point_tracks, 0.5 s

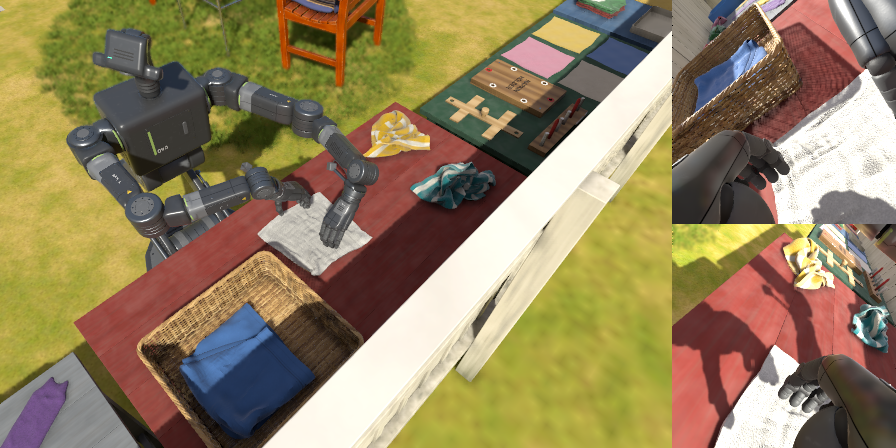R -146 -56 1441, -2 61 79, 75 -51 41, 58, tips 15 10 124, 21 83 125, 4 83 125, -12 84 122, -28 84 109. L -6 29 1379, -2 61 79, 64 -60 49, 58, tips 15 -10 124, 21 -83 125, 4 -83 125, -12 -83 122, -27 -86 109. Base. Camera 1951, 2 -61 -79
0: (287.3, 180.1, 1.346)
1: (280.0, 211.8, 1.425)
2: (299.2, 199.8, 1.457)
3: (0.015, 0.010, 0.124)
4: (0.021, 0.083, 0.125)
5: (0.004, 0.083, 0.125)
6: (-0.012, 0.084, 0.122)
7: (-0.028, 0.084, 0.109)
10: (333.8, 207.3, 1.285)
11: (341.0, 224.7, 1.398)
12: (324.7, 240.2, 1.360)
13: (0.015, -0.010, 0.124)
14: (0.021, -0.083, 0.125)
15: (0.004, -0.083, 0.125)
16: (-0.012, -0.083, 0.122)
17: (-0.027, -0.086, 0.109)
base: (0.000, 0.000, 0.000)

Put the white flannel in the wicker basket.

0: (290.6, 187.0, 1.384)
1: (284.1, 217.5, 1.463)
2: (301.0, 205.7, 1.495)
3: (0.015, 0.013, 0.124)
4: (0.021, 0.082, 0.125)
5: (0.004, 0.082, 0.125)
6: (-0.012, 0.082, 0.122)
10: (332.5, 219.6, 1.308)
11: (339.7, 236.2, 1.420)
12: (324.0, 250.4, 1.386)
13: (0.015, -0.012, 0.124)
14: (0.022, -0.082, 0.125)
15: (0.004, -0.082, 0.125)
16: (-0.012, -0.082, 0.122)
17: (-0.027, -0.084, 0.109)
